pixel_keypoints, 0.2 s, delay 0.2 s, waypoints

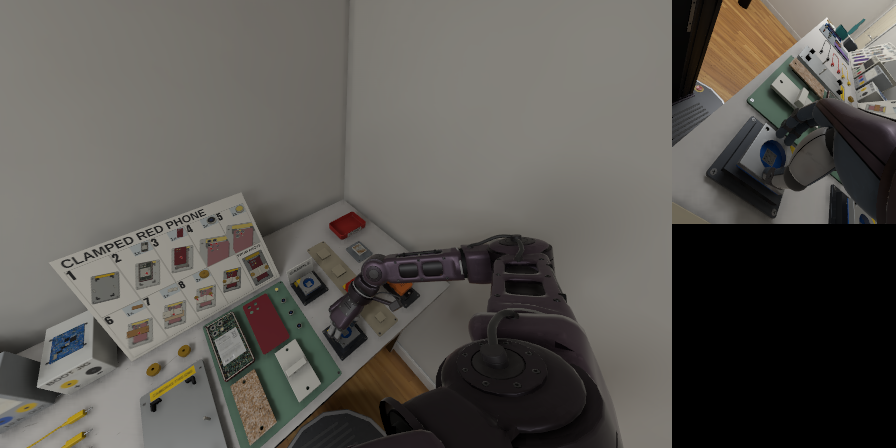R 24 280 594, -2 72 69, -79 41 -45, 36, tips 13 15 104, 20 63 105, 5 63 105, -8 34 56, -18 33 50. Base. Head -28 44. Camera 657, 0 -72 -70

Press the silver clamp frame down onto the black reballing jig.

R511629522514653510504665525t501520496i499492499m500492498r500500497l501501497 B500500500
